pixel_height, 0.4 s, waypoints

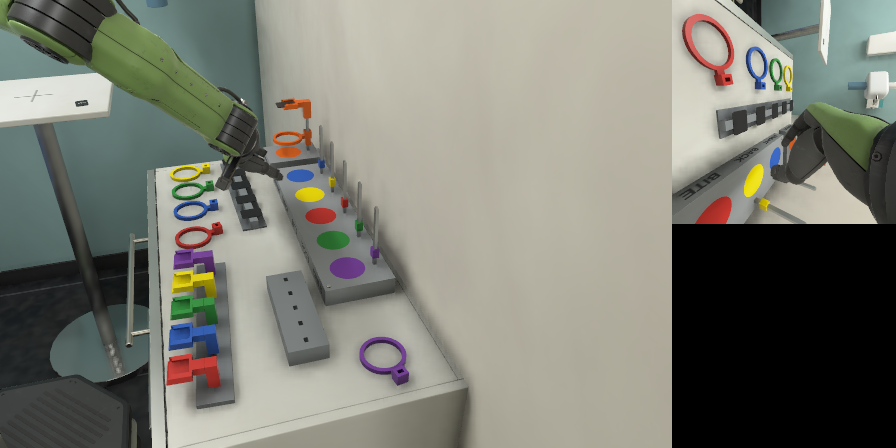R -131 498 955, 57 69 45, -70 12 71, 20, tips 15 22 124, 15 71 125, 6 43 74, -10 40 66. Base. Camera 602, 0 54 84, 100 0 0

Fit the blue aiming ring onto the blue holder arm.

R206189047509545503499t500500500i500500500m500500499r500500500 B500500500
